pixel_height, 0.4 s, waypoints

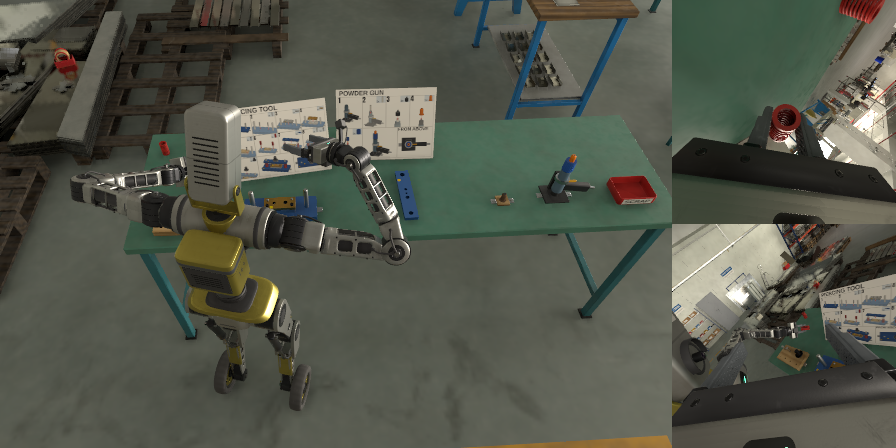R -116 1018 1103, -81 20 56, 59 36 72, 110. L -604 1438 1410, 16 60 79, -17 -77 62, 31. Base. Camera 1518, -1 79 61, 100 1 0

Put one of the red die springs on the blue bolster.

R299142501 L191167083486456444490
